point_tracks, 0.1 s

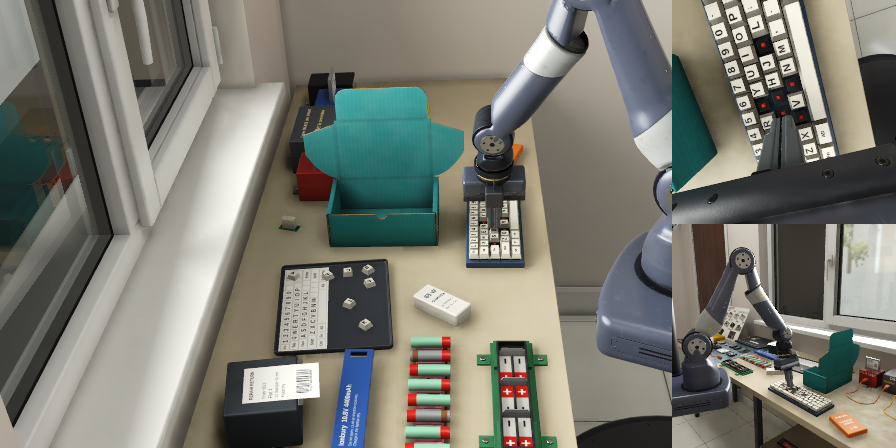R 297 -7 1823, 12 69 71, 99 -2 -14, 0. Base. Camera 1057, -9 -83 -54
0: (492.9, 172.8, 1.738)
1: (487.3, 219.3, 1.825)
2: (498.3, 219.1, 1.822)
base: (0.000, 0.000, 0.000)

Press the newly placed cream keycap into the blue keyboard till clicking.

0: (493.0, 173.0, 1.738)
1: (487.5, 219.4, 1.825)
2: (498.3, 219.2, 1.822)
